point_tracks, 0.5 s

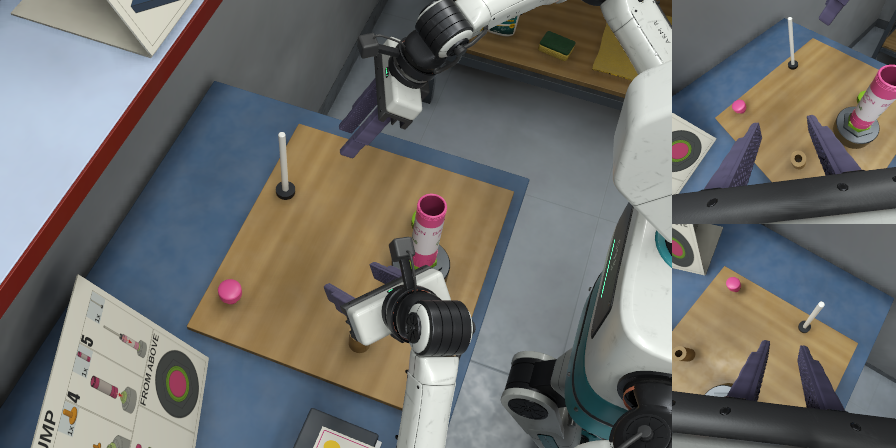R 21 -137 1277, -48 49 73, -2 -84 55, 40. L 27 84 1156, -35 -13 93, 88 -39 27, 64. Base. Camera 1239, 1 -55 -84
0: (388.7, 90.1, 1.190)
1: (349.1, 151.3, 1.261)
2: (347.8, 121.9, 1.294)
10: (388.4, 299.9, 1.045)
11: (379.3, 269.4, 1.168)
12: (328.4, 293.7, 1.145)
base: (0.000, 0.000, 0.000)

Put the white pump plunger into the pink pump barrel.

0: (349.3, 85.7, 1.262)
1: (298.1, 135.6, 1.320)
2: (299.7, 107.9, 1.353)
10: (388.1, 300.0, 1.045)
11: (379.1, 269.6, 1.168)
12: (328.1, 293.8, 1.145)
